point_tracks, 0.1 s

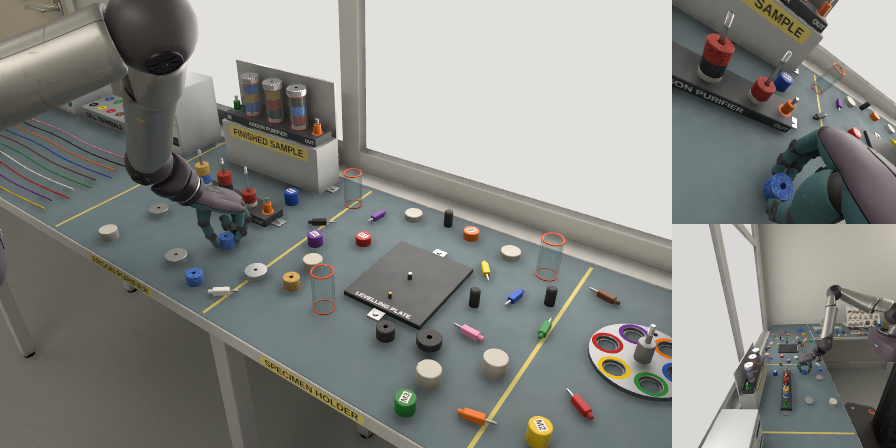R -213 25 1148, 4 83 55, 82 -34 45, 22, tips 15 27 124, 24 64 126, 7 65 125, -10 40 61, -21 40 55. Base. Camera 665, -4 -84 -55
0: (215.5, 181.7, 1.082)
1: (214.7, 239.9, 1.139)
2: (234.6, 232.3, 1.158)
3: (0.015, 0.027, 0.124)
4: (0.024, 0.064, 0.126)
5: (0.007, 0.065, 0.125)
6: (-0.010, 0.040, 0.061)
7: (-0.021, 0.040, 0.055)
base: (0.000, 0.000, 0.000)

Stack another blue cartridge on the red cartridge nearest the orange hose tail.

0: (212.4, 160.9, 1.061)
1: (215.3, 219.9, 1.121)
2: (228.6, 215.0, 1.134)
3: (0.016, 0.042, 0.121)
4: (0.023, 0.056, 0.123)
5: (0.006, 0.060, 0.124)
6: (-0.010, 0.041, 0.058)
7: (-0.021, 0.040, 0.053)
